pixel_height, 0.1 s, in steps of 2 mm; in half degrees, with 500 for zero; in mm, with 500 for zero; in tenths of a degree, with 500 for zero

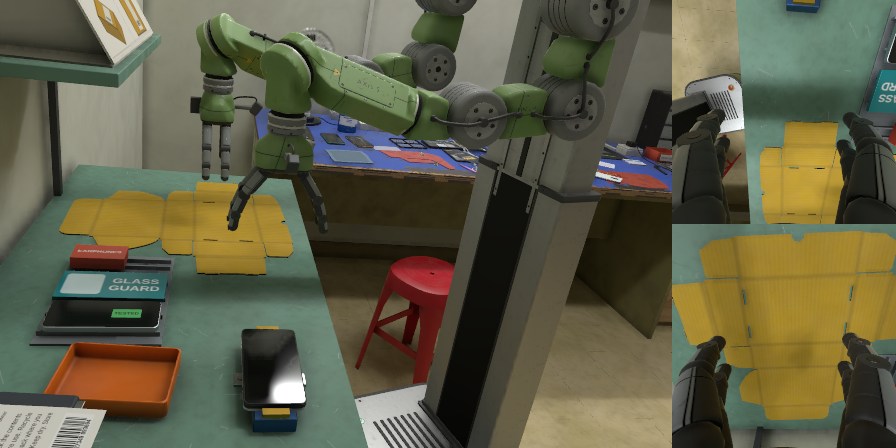R -207 375 1173, 1 100 0, 21 0 -98, 126, tips 18 -74 147, 18 74 147, -18 74 147, -18 -74 147. L -48 369 889, 1 100 0, -98 1 -21, 126, tips 18 74 146, 18 -74 147, -18 -74 147, -18 74 147. Base. Camera 1336, 5 38 92, 99 -13 0

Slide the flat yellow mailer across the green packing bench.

R200165474499499501500t500500500i500500500m500500500r500500500 L261214479500499501500t500500500i500501500m500501500r500499500 B500500500
